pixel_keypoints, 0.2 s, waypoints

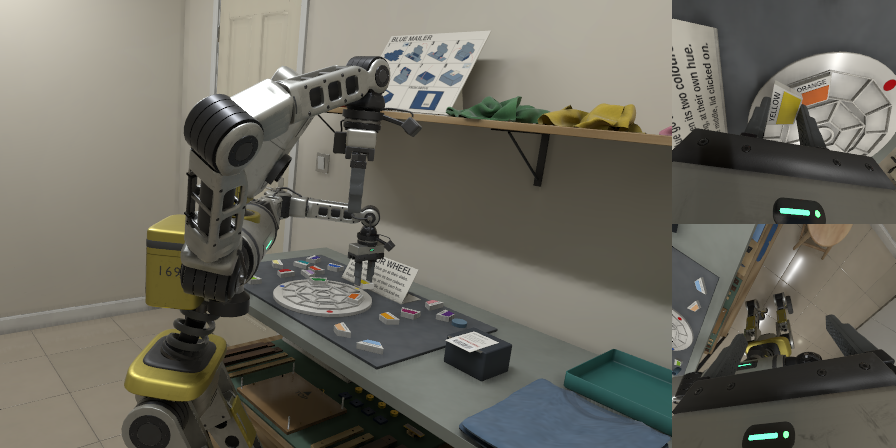R 32 -42 941, -9 97 21, -3 20 -98, 110. L 87 179 1718, -9 98 20, -80 5 -60, 37. Base. Camera 598, 9 -97 -20

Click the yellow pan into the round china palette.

R525359500 L520521528514575534519574521 B500500500
